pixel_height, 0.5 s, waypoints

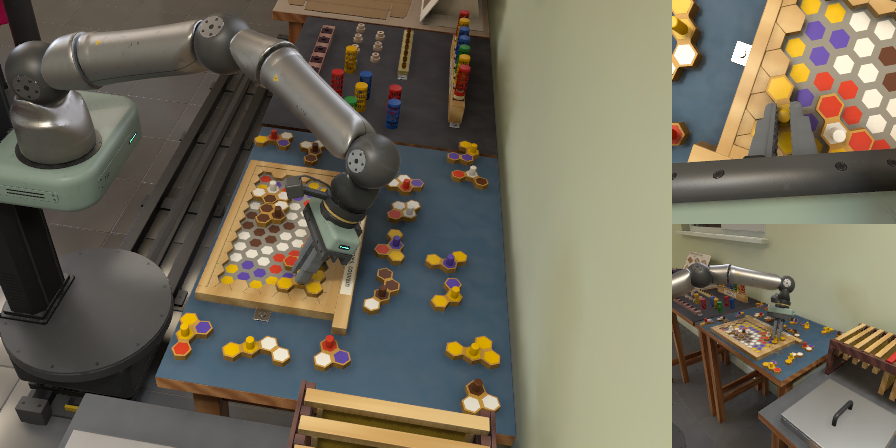R -8 739 710, -42 90 -12, -27 1 96, 11. Base. Camera 779, 4 67 74, 100 -6 0

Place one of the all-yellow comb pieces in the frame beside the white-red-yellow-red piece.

R301273035500500500515 B500500500
